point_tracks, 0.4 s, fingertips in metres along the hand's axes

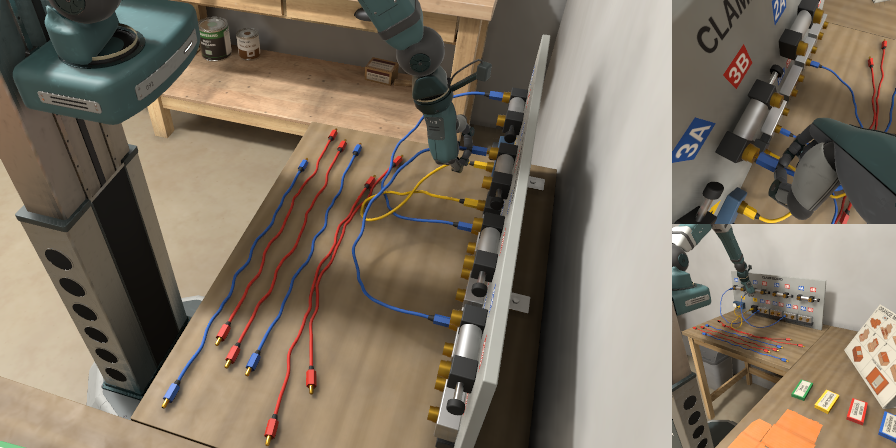R 242 -132 1085, 60 12 79, -23 97 2, 0, tips 18 34 107, 19 51 109, 6 45 62. Base. Camera 874, 0 -71 -71
0: (436.7, 135.2, 0.991)
1: (468.4, 145.7, 1.085)
2: (465.9, 156.4, 1.086)
3 thumb: (0.018, 0.034, 0.107)
4 index: (0.019, 0.051, 0.109)
5 middle: (0.006, 0.045, 0.062)
base: (0.000, 0.000, 0.000)

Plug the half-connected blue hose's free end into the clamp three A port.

0: (447.0, 135.5, 0.986)
1: (478.2, 145.9, 1.080)
2: (475.7, 156.6, 1.080)
3 thumb: (0.021, 0.059, 0.089)
4 index: (0.025, 0.027, 0.087)
